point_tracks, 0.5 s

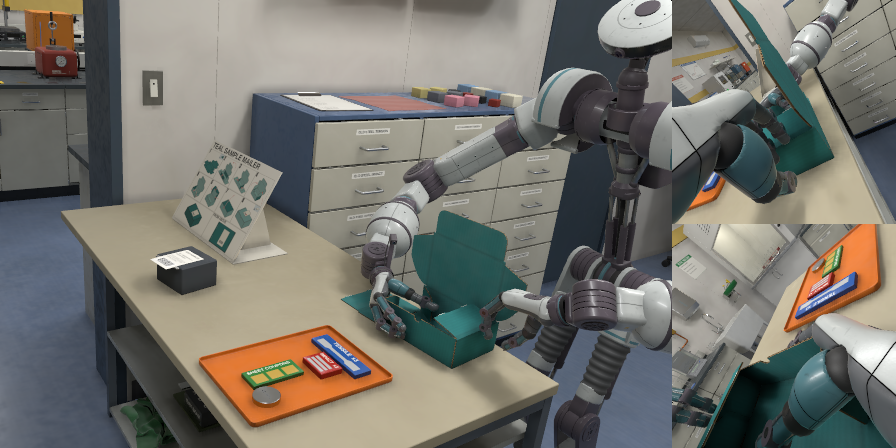R 193 225 1553, 72 47 -51, -68 31 -67, 109, tips 23 -7 154, 29 125 155, 5 120 154. L 369 252 1432, -34 77 55, 62 62 -48, 33, tips 22 -38 153, 33 -103 157, 6 -79 155. Base. Camera 759, 9 -94 -33
0: (377.2, 289.7, 1.614)
1: (429.8, 305.2, 1.596)
2: (398.1, 326.9, 1.510)
3: (0.023, -0.007, 0.154)
4: (0.029, 0.125, 0.155)
5: (0.005, 0.120, 0.154)
10: (526.7, 298.0, 1.366)
11: (508.7, 344.0, 1.419)
12: (491.0, 327.4, 1.445)
13: (0.022, -0.038, 0.153)
14: (0.033, -0.103, 0.157)
15: (0.006, -0.079, 0.155)
base: (0.000, 0.000, 0.000)

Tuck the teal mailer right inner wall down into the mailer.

0: (375.4, 291.1, 1.613)
1: (427.8, 306.4, 1.594)
2: (396.4, 328.3, 1.510)
3: (0.021, -0.009, 0.154)
4: (0.030, 0.117, 0.155)
10: (527.6, 303.7, 1.362)
11: (506.5, 347.2, 1.421)
12: (490.2, 330.3, 1.443)
13: (0.022, -0.027, 0.153)
14: (0.029, -0.064, 0.147)
15: (0.006, -0.092, 0.155)
base: (0.000, 0.000, -0.002)
